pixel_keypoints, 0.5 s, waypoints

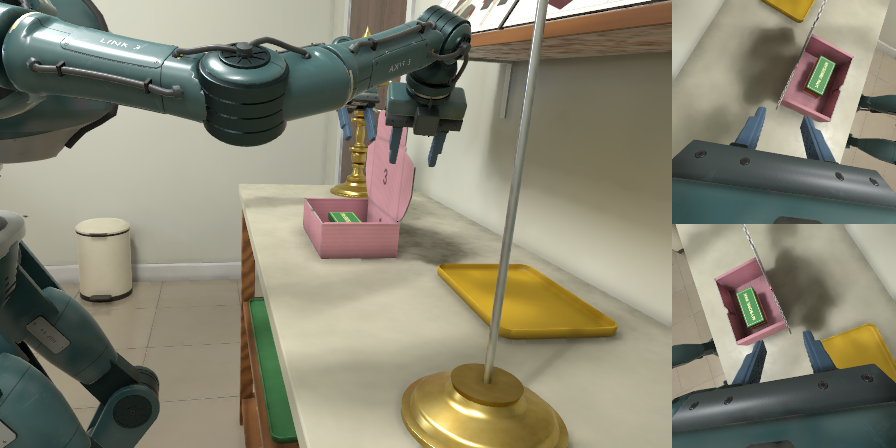R 124 -109 841, -7 66 75, 100 8 2, 52. L 53 -198 1157, 17 94 -28, -90 3 -43, 49. Base. Camera 1096, 6 -97 -25

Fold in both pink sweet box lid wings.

R590303498555395498597400498 L513294499509363499536365500 B500500500
